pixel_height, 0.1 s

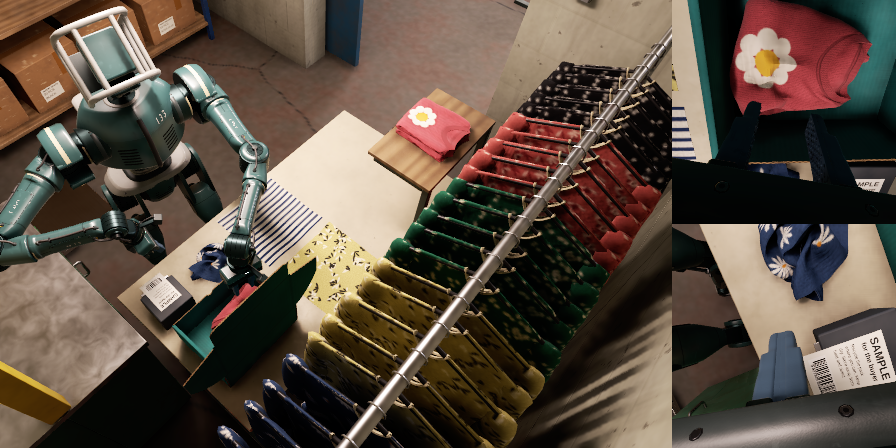R -500 1319 747, 27 94 20, 62 -1 -78, 0. L -235 1332 626, -5 100 -8, -77 -9 -63, 40. Base. Camera 1501, 2 84 54, 100 -3 0

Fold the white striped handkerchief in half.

R159247182 L244283173498516497500 B500500500
